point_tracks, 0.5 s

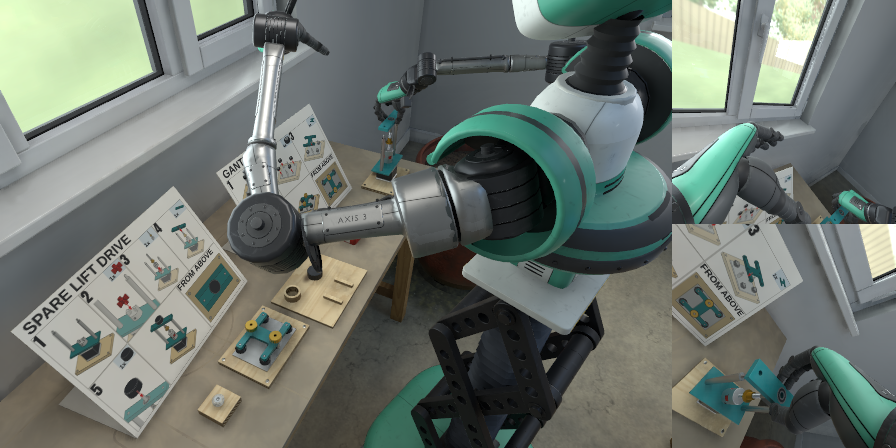R 164 -317 1320, 16 51 85, -89 -29 34, 25, tips 15 26 124, 24 66 126, 6 66 125, -10 43 55, -22 42 51. L -68 -376 895, 49 -4 87, 74 54 -40, 96, tips 15 12 123, 21 -106 124, 4 -106 125, -13 -107 122, -28 -104 102. Base. Camera 844, 0 -76 -65
0: (387.2, 86.9, 1.218)
1: (396.5, 119.3, 1.312)
2: (382.5, 116.1, 1.327)
3: (0.015, 0.026, 0.124)
4: (0.024, 0.066, 0.126)
5: (0.006, 0.066, 0.125)
6: (-0.010, 0.043, 0.055)
7: (-0.022, 0.042, 0.051)
10: (264.2, 16.9, 0.791)
11: (322.3, 49.4, 0.872)
12: (281.8, 28.3, 0.918)
13: (0.015, 0.012, 0.123)
14: (0.021, -0.106, 0.124)
15: (0.004, -0.106, 0.125)
16: (-0.013, -0.107, 0.122)
17: (-0.028, -0.104, 0.102)
base: (0.000, 0.000, 0.000)

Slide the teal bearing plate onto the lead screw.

0: (386.8, 90.5, 1.225)
1: (393.8, 121.9, 1.321)
2: (384.4, 119.8, 1.332)
3: (0.017, 0.039, 0.120)
4: (0.023, 0.059, 0.124)
5: (0.006, 0.060, 0.123)
6: (-0.010, 0.044, 0.055)
10: (264.2, 16.8, 0.791)
11: (322.3, 49.4, 0.872)
12: (281.8, 28.2, 0.918)
